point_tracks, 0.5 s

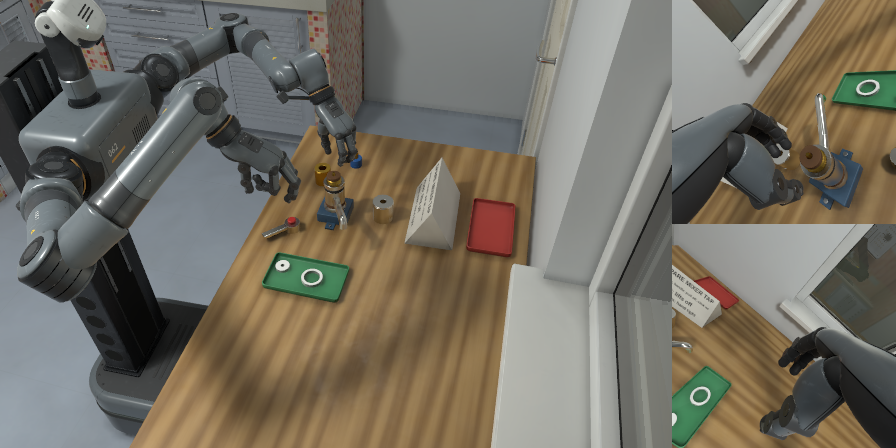R -126 -66 1111, 4 72 70, 97 13 -19, 64, tips 17 6 124, 27 86 125, 6 86 125, -13 40 67. L 0 -174 1466, 4 72 70, -66 -50 55, 40, tips 17 -18 124, 26 -75 125, 6 -75 125, -13 -40 66. Base. Camera 1077, -4 -72 -70
0: (260.5, 136.4, 1.028)
1: (247.6, 185.6, 1.119)
2: (289.6, 191.1, 1.103)
3: (0.017, 0.006, 0.124)
4: (0.027, 0.086, 0.125)
5: (0.006, 0.086, 0.125)
6: (-0.013, 0.040, 0.067)
10: (332.9, 112.8, 1.383)
11: (327.0, 148.2, 1.483)
12: (342.9, 158.8, 1.450)
13: (0.017, -0.018, 0.124)
14: (0.026, -0.075, 0.125)
15: (0.006, -0.075, 0.125)
16: (-0.013, -0.040, 0.066)
base: (0.000, 0.000, 0.000)

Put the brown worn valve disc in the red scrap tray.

0: (260.6, 136.4, 1.028)
1: (247.7, 185.6, 1.119)
2: (289.8, 191.1, 1.103)
5: (0.006, 0.087, 0.125)
6: (-0.013, 0.040, 0.066)
10: (330.5, 131.1, 1.389)
11: (324.5, 165.8, 1.488)
12: (341.2, 176.0, 1.456)
15: (0.006, -0.074, 0.125)
